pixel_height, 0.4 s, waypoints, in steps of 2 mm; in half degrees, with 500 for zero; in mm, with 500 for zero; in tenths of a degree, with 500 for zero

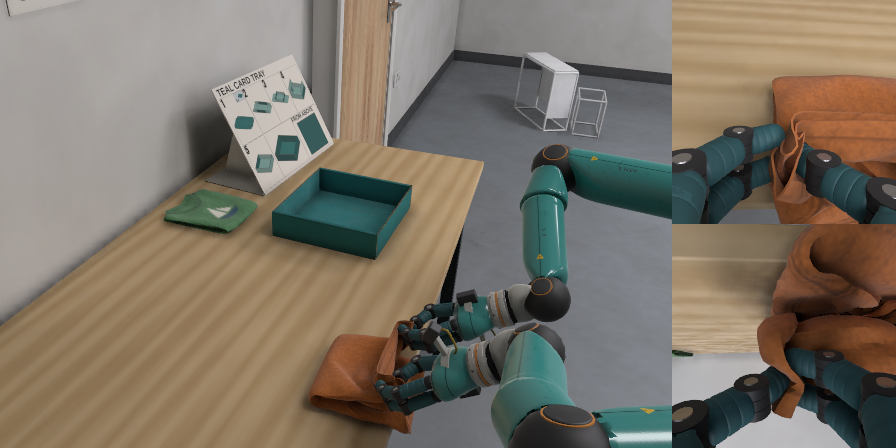R 146 678 855, -88 44 18, -20 1 -98, 0, tips 0 -4 142, 12 7 145, -12 8 144. L 101 670 707, -75 58 31, 38 0 93, 0, tips 0 9 143, 12 -8 145, -12 -8 145. Base. Camera 1548, 2 48 87, 100 -3 0

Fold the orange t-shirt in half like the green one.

R409331434505500529500t500523485i500481490m500480490 L391385441502499505500t500491496i500508497m500507497
